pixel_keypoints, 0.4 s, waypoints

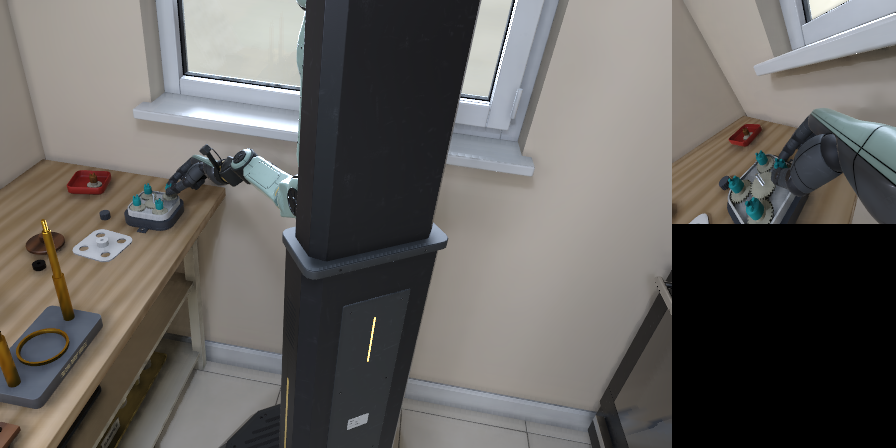R -444 -100 1455, -83 54 14, -23 -56 80, 4, tips 20 40 149, 21 73 150, 8 54 76, -14 52 68. Base. Camera 841, 8 -83 -56

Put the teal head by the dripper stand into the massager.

R371412504336451506336446502t501515496i502485495m500499501r500499500 B500500500
